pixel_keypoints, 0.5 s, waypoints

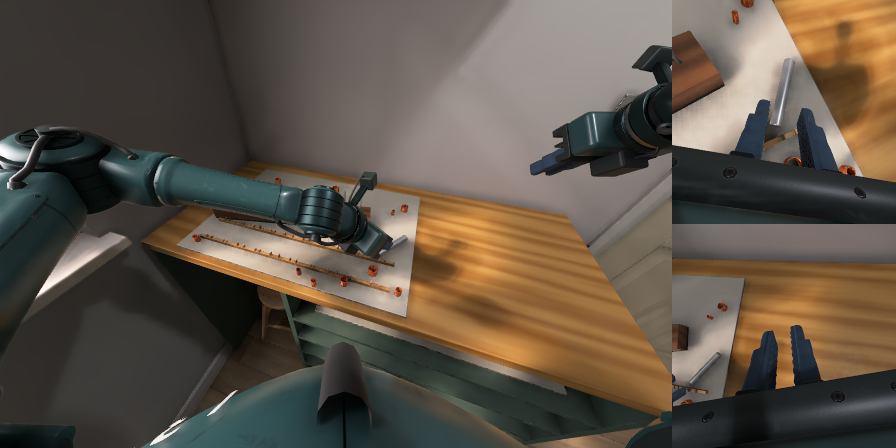R 361 -97 385, 2 14 99, 100 2 -2, 15. L 97 34 487, 57 24 78, 60 53 -60, 29. Base. Head 1 42. Camera 418, 0 -74 -67

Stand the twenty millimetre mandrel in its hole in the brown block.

R798356501697414500718415500 L530515623560540601546522596 B500500500
